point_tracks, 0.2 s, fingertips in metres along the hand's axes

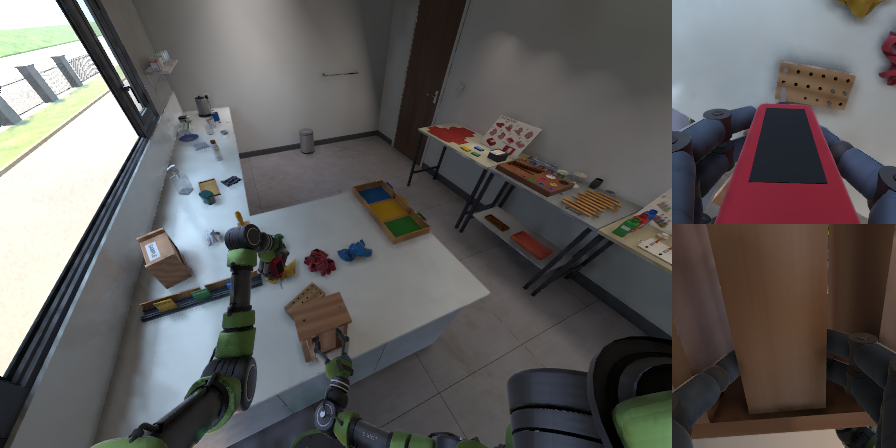R -32 399 812, -37 -64 67, -93 26 -27, 53, tips 0 -36 145, 12 34 145, -12 34 145. L -218 168 825, 0 74 67, 61 -53 59, 35, tips 0 27 144, 12 -26 146, -12 -25 146. Base. Head -6 43. Camera 1850, 0 -73 -69
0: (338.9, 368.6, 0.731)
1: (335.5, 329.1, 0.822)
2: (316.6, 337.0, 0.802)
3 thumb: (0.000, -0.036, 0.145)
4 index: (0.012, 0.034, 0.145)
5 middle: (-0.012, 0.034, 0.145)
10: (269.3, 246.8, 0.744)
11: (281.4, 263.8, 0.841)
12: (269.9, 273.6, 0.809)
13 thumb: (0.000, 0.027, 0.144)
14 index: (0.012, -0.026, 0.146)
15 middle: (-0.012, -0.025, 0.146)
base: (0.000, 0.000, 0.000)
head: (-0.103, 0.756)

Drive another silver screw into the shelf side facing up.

0: (338.8, 368.6, 0.731)
1: (333.5, 329.9, 0.819)
2: (318.4, 336.2, 0.804)
3 thumb: (0.000, 0.002, 0.132)
4 index: (0.012, 0.002, 0.134)
5 middle: (-0.012, 0.002, 0.135)
10: (272.9, 259.5, 0.790)
11: (282.4, 275.3, 0.883)
12: (274.6, 282.4, 0.859)
13 thumb: (0.000, -0.009, 0.126)
14 index: (0.012, 0.003, 0.135)
15 middle: (-0.012, 0.005, 0.134)
